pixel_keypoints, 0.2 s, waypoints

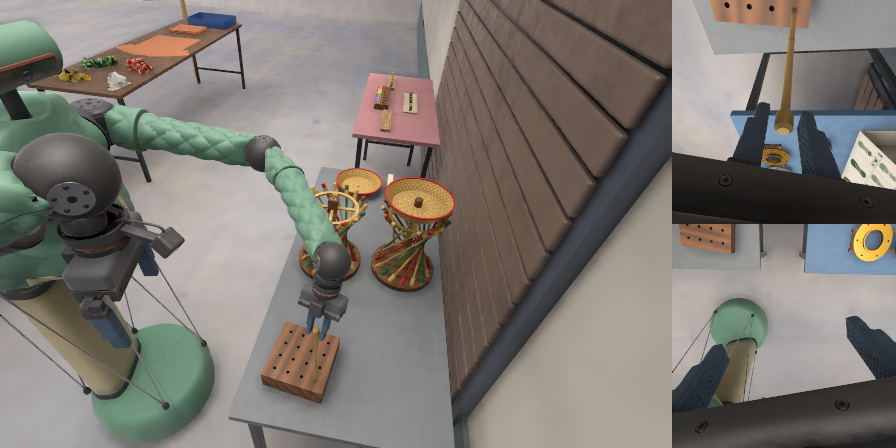R -282 109 493, -6 75 66, 8 66 -75, 110. L -50 273 887, -20 90 39, 89 33 -31, 28. Base. Camera 1868, 5 -75 -66

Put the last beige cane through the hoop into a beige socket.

R269522500315562500283676500 L488601499485662503475655496 B500500500
